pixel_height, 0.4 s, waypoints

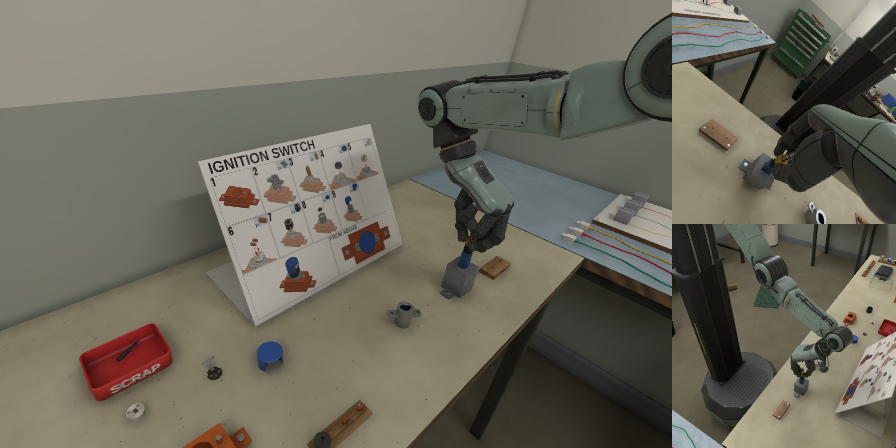R 292 381 599, -3 100 4, 71 5 -71, 9, tips 19 42 148, 31 70 150, 7 69 149, -13 52 67. Base. Camera 508, 4 52 85, 100 -7 0

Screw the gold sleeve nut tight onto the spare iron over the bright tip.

R470237128500491500502t500499500i500501500m500501500r500500500
